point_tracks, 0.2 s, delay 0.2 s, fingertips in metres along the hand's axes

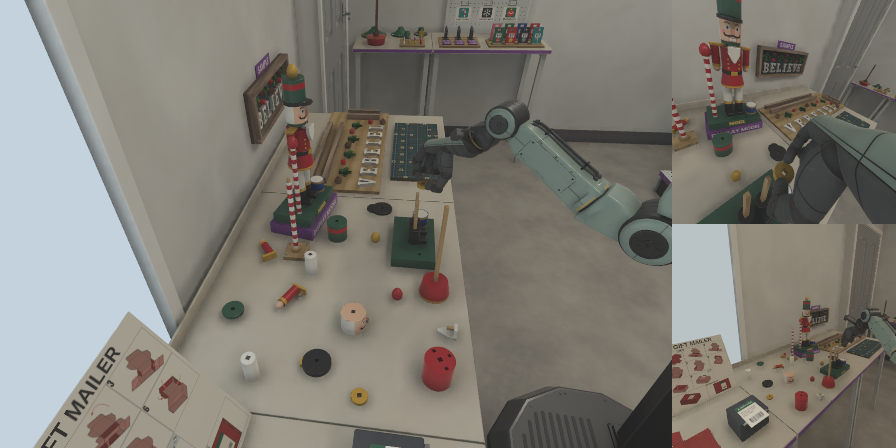R 220 -97 1058, -32 83 46, -36 -56 75, 15, tips 23 32 129, 23 78 131, 8 54 76, -13 52 67. Base. Camera 739, -3 -79 -61
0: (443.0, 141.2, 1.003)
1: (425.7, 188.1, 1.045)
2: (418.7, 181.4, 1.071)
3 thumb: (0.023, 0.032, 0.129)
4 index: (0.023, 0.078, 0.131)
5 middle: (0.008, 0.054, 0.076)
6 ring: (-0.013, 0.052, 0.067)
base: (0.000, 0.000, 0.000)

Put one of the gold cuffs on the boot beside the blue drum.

0: (440.1, 144.2, 0.992)
1: (420.5, 189.7, 1.041)
2: (416.5, 185.6, 1.056)
3 thumb: (0.023, 0.038, 0.126)
4 index: (0.025, 0.071, 0.128)
5 middle: (0.008, 0.054, 0.075)
